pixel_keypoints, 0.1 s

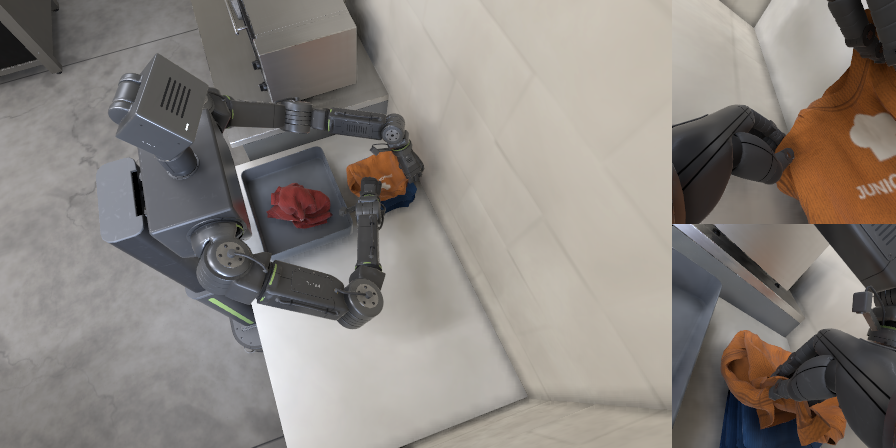R 101 -109 1233, 8 9 99, 7 -99 9, 2, tips 12 32 106, 18 46 107, 5 48 106, -10 47 101, -23 40 92. L 242 -163 1250, 17 20 96, -53 -81 27, 0, tips 17 -45 98, 17 -56 106, 4 -49 105, -11 -46 102, -23 -48 92. Base. Camera 1208, -5 -40 -92

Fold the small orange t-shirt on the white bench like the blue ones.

R529433480529447482529442481t510553461i496468481m499484492r500495498l499501500 L572400481570417483573424483t503473478i499530486m500512493r500499500l500500500 B500500500
